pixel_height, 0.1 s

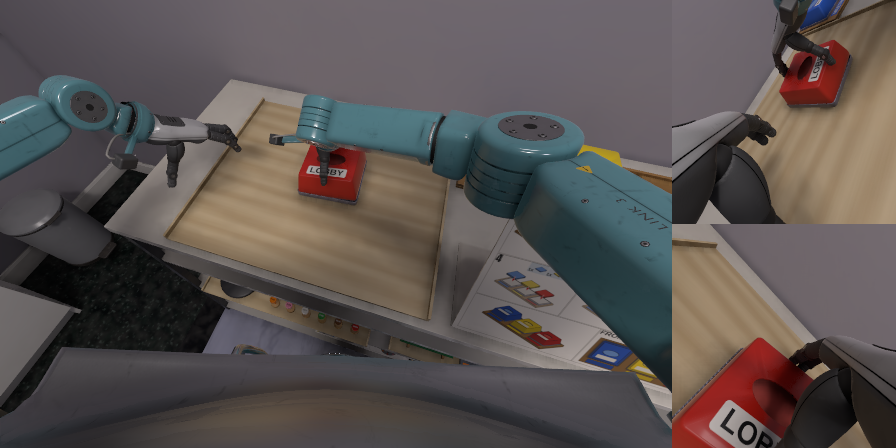R -11 492 469, 2 100 0, 24 -1 97, 96, tips 15 -22 117, 21 115 119, 4 115 121. L -275 443 404, 0 100 0, -74 0 -68, 96, tips 15 28 114, 21 -122 114, 4 -122 115. Base. Camera 566, 0 86 51, 100 0 0

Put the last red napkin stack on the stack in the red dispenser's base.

R331160072501500504500t499505502i500495502m500493502 L206165123t500500500m500500500 B500500500
